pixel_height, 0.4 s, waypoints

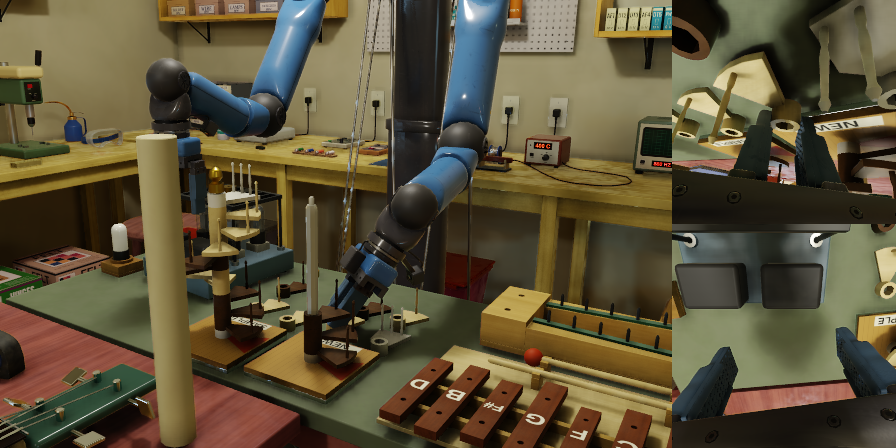R -296 276 1150, 0 100 0, 87 0 -49, 94. L -1 424 965, -58 80 -16, 27 0 -96, 25. Camera 461, 0 26 96, 100 0 0

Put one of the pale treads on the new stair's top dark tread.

R176202185 L336267123500487500494
